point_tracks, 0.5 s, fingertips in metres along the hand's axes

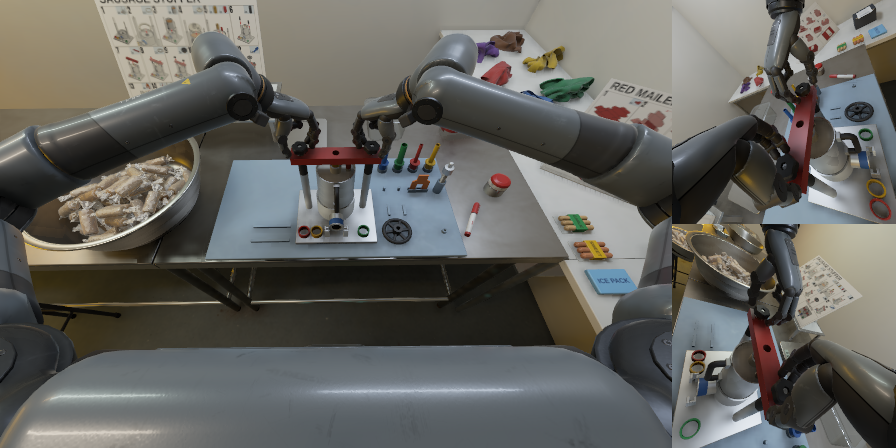R 84 -181 564, 1 54 84, -76 -55 36, 43, tips 17 17 124, 26 77 125, 6 77 125, -13 40 64. L -86 -181 562, -1 53 84, -78 52 -34, 45, tips 17 -16 124, 26 -77 124, 6 -78 124, -13 -40 65. Base. Head 0 58. Camera 653, 0 -52 -85
0: (378.0, 95.5, 0.463)
1: (381.9, 151.8, 0.553)
2: (360.1, 140.1, 0.575)
3 thumb: (0.017, 0.017, 0.124)
4 index: (0.026, 0.077, 0.125)
5 middle: (0.006, 0.077, 0.125)
6 ring: (-0.013, 0.040, 0.064)
10: (290.8, 94.8, 0.461)
11: (286.4, 151.3, 0.551)
12: (309.5, 139.7, 0.573)
13 thumb: (0.017, -0.016, 0.124)
14 index: (0.026, -0.077, 0.124)
15 middle: (0.006, -0.078, 0.124)
16 ring: (-0.013, -0.040, 0.065)
base: (0.000, 0.000, 0.000)
head: (-0.008, 1.020)

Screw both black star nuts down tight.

0: (378.9, 94.6, 0.461)
1: (380.7, 142.2, 0.567)
2: (361.2, 147.5, 0.558)
3 thumb: (0.017, 0.023, 0.124)
4 index: (0.025, 0.069, 0.125)
5 middle: (0.006, 0.071, 0.125)
6 ring: (-0.013, 0.040, 0.067)
10: (291.3, 95.0, 0.461)
11: (300.8, 153.0, 0.549)
12: (298.6, 138.0, 0.577)
13 thumb: (0.017, -0.022, 0.124)
14 index: (0.026, -0.071, 0.125)
15 middle: (0.006, -0.072, 0.124)
16 ring: (-0.013, -0.040, 0.066)
